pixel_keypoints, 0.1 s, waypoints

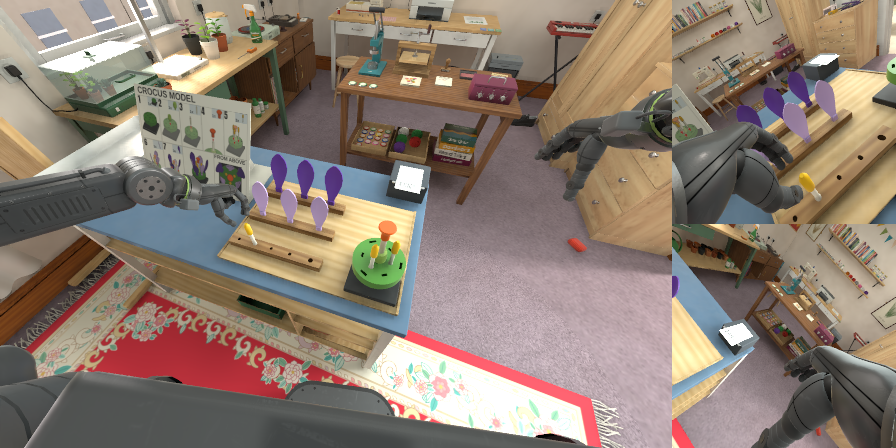R 357 -83 393, 0 62 78, 12 -78 62, 81, tips 13 -10 103, 18 89 104, 3 90 105, -11 90 102, -24 88 86. L -235 -17 581, 22 69 69, -46 70 -55, 26, tips 12 -20 104, 20 -59 105, 5 -59 106, -8 -34 55, -18 -33 50. Base. Head 7 52. Camera 589, 0 -62 -79

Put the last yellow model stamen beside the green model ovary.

R786309499732455500704395499 L381442546403508544413491536t500500500i500500500l500500500 B500499500 E499500
